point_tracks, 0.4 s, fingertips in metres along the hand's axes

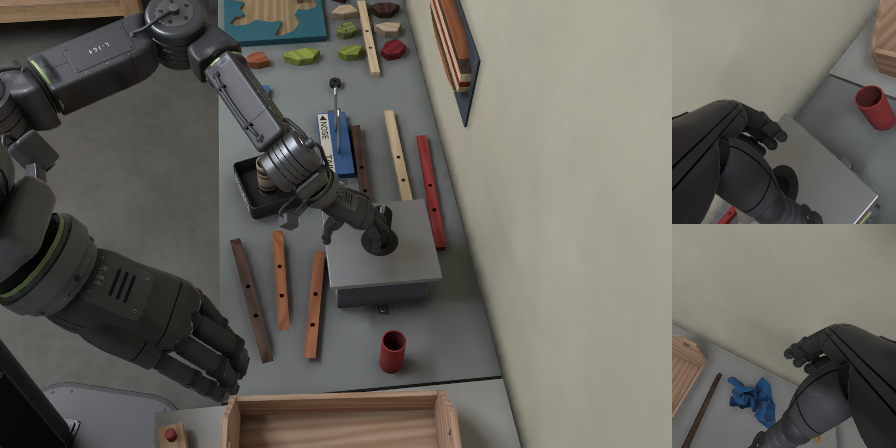R -122 92 528, -1 60 80, 99 12 -9, 81, tips 13 -10 103, 18 89 104, 3 90 105, -11 90 102, -24 88 86. L 26 30 1164, -1 58 82, -99 -10 6, 69, tips 12 2 105, 17 -80 106, 3 -80 105, -11 -80 102, -23 -78 91. Base. Camera 1147, 0 -60 -80
0: (135.3, 256.3, 0.432)
1: (105.9, 337.6, 0.533)
2: (236.6, 356.4, 0.524)
3 thumb: (0.013, -0.010, 0.103)
4 index: (0.018, 0.089, 0.104)
5 middle: (0.003, 0.090, 0.105)
6 ring: (-0.011, 0.090, 0.102)
7 little: (-0.024, 0.088, 0.086)
10: (353.1, 196.7, 1.066)
11: (324.2, 238.3, 1.167)
12: (377.9, 244.0, 1.161)
13 thumb: (0.012, 0.002, 0.105)
14 index: (0.017, -0.080, 0.106)
15 middle: (0.003, -0.080, 0.105)
16 ring: (-0.011, -0.080, 0.102)
17 little: (-0.023, -0.078, 0.091)
base: (0.000, 0.000, 0.000)

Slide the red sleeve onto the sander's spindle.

0: (135.1, 257.3, 0.432)
1: (105.9, 338.3, 0.532)
2: (236.6, 357.1, 0.524)
10: (389.6, 257.3, 1.040)
11: (358.4, 291.9, 1.144)
12: (411.9, 305.9, 1.129)
13 thumb: (0.013, 0.001, 0.105)
16 ring: (-0.011, -0.081, 0.102)
17 little: (-0.024, -0.081, 0.090)
